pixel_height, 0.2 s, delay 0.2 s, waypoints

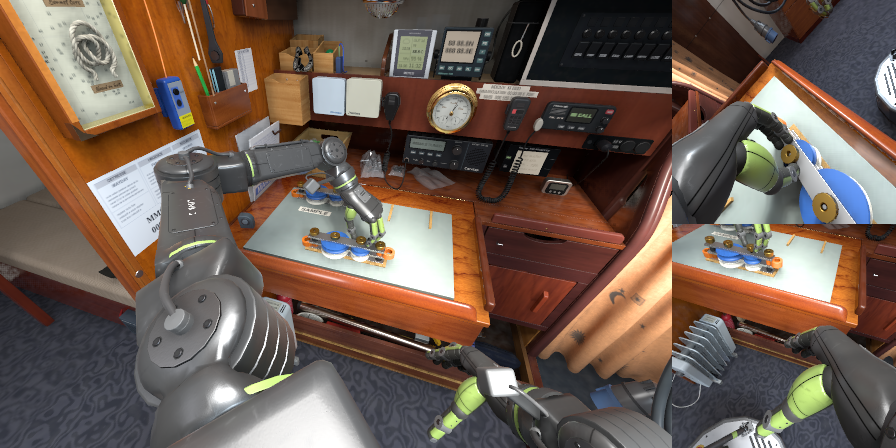R 155 464 165, -51 86 5, 29 12 95, 96, tips 15 -12 123, 21 106 124, 4 106 125, -13 107 122, -28 104 102. L 66 453 511, 0 100 0, -86 -1 51, 26, tips 15 -26 124, 23 -68 125, 6 -67 124, -10 -43 56, -22 -42 51. Base. Head 59 38. Camera 527, 0 62 78, 100 0 0

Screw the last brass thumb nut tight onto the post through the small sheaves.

R434389063500501500500 L360237073500417500503t500502500i501498500m500498501r500502506l500503506 B500500500
